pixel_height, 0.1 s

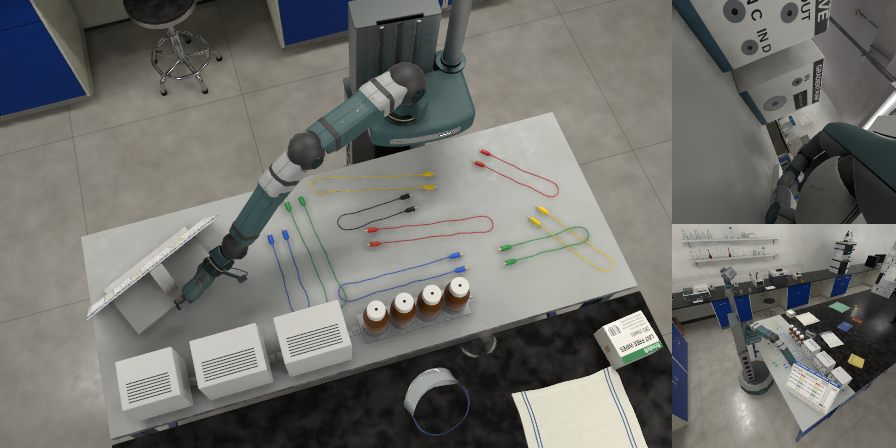R -501 1927 621, -61 77 -18, -42 -51 -75, 0, tips 18 40 105, 19 51 107, 6 44 68. Base. Camera 1943, -3 91 41, 100 3 0

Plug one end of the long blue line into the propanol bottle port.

R177299015500502500501t499500499i501498499m500500501
